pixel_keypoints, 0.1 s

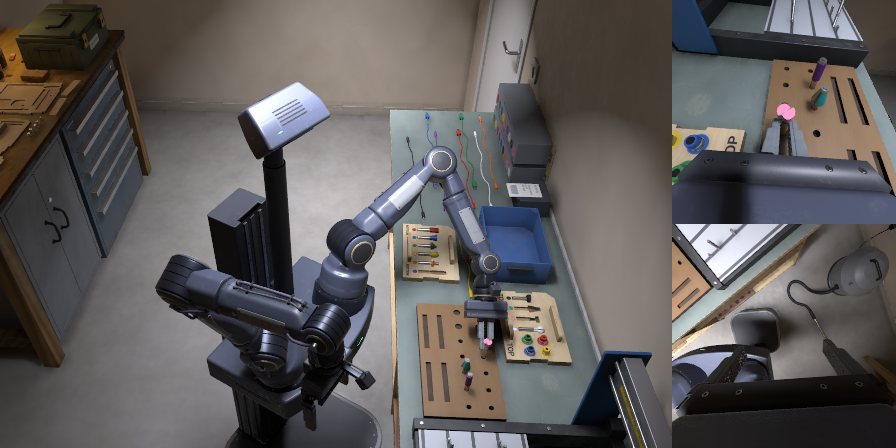R -16 351 1219, 0 75 66, -52 56 -64, 110. L 410 333 1685, -4 98 -18, -100 -4 4, 11. Base. Camera 1426, 0 -75 -66

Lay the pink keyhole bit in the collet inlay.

R490708500508726500473799500 L649609497646674498653674499 B500500500
